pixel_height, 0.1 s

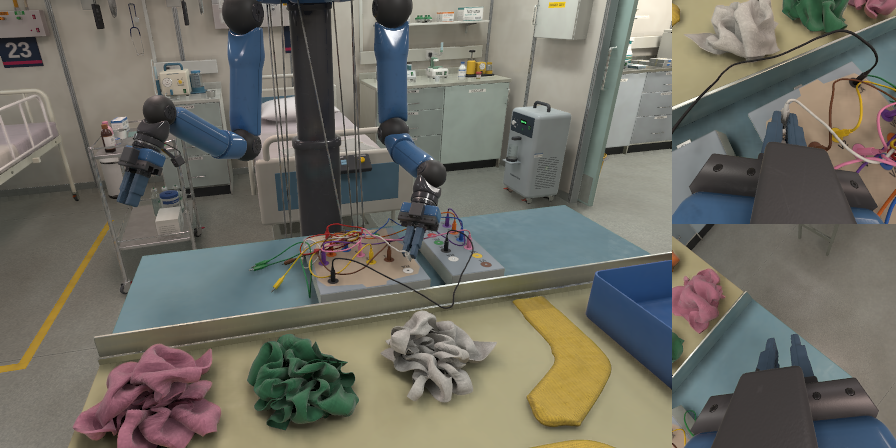R -496 376 972, -30 80 -52, -86 0 50, 21. L 163 537 974, -34 66 -68, -89 2 46, 10. Base. Camera 630, -1 42 91, 100 3 0

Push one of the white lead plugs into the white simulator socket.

R128199254 L409251094503512492490 B500500500
